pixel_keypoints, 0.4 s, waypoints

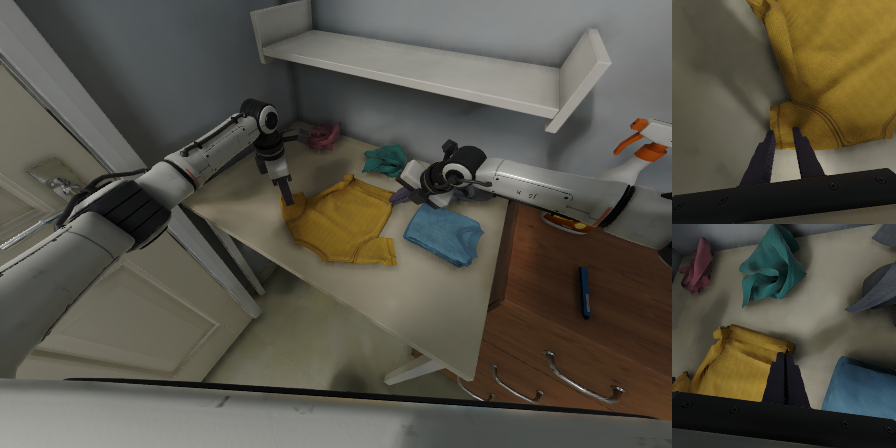R 178 -74 677, -26 14 96, 82 55 15, 2. L -149 -84 690, 5 55 83, 37 76 -53, 30. Base. Head 3 52. Camera 1308, 0 -62 -78

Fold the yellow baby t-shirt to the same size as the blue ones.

R582445500554458499561466501 L441416508454470504449450511 B500500500 E500500
